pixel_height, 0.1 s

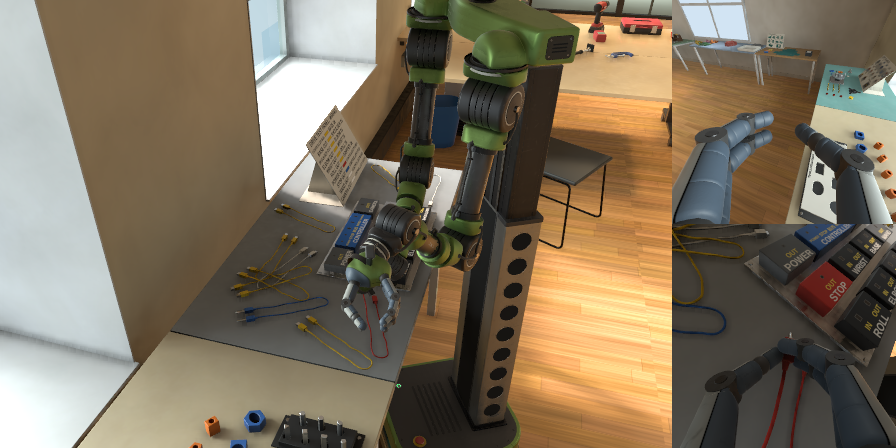R 52 1242 1533, -10 73 68, 87 -27 42, 1, tips 0 -9 143, 12 2 142, -12 16 147. L 55 801 883, 3 35 -94, -100 8 -1, 24, tips 0 21 145, 12 -20 146, -12 -20 146. Base. Camera 1313, -1 55 84, 100 2 0

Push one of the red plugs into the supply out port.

R352276128477500496499t500516492i500494497m500477490 L372321512500500500501t500500500i500500500m500500500 B500500500
